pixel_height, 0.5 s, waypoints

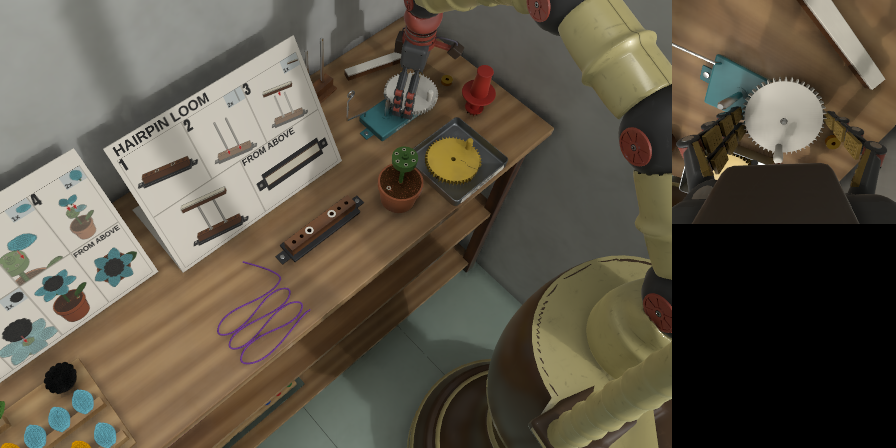R 181 1106 959, 0 100 0, 33 0 94, 123. Base. Camera 1145, 1 87 49, 100 -1 0

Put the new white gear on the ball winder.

R409094033499500500492 B500500500
